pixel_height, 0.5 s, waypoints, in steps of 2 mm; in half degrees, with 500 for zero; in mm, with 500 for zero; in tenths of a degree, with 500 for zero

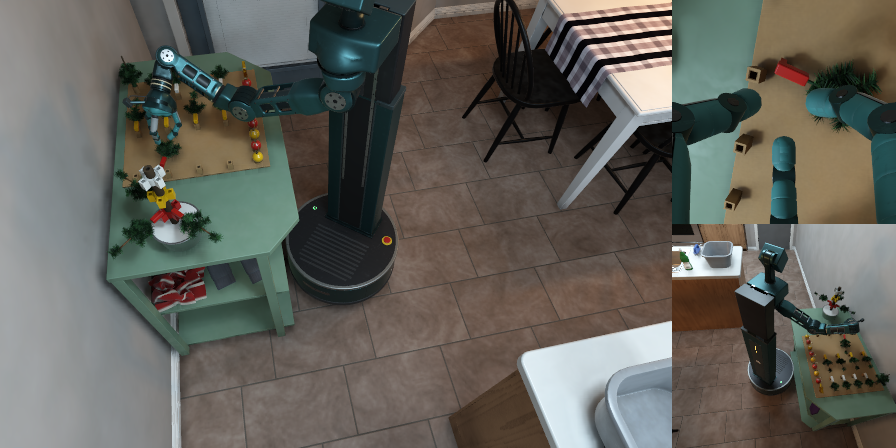R -545 1087 1014, -19 94 -29, 8 31 95, 37, tips 0 -27 152, 23 13 153, -23 13 153. Base. Camera 2048, 2 85 53, 100 -2 0

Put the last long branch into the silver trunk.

R168131460492489517501t500500500i500500500m500500500 B500500500
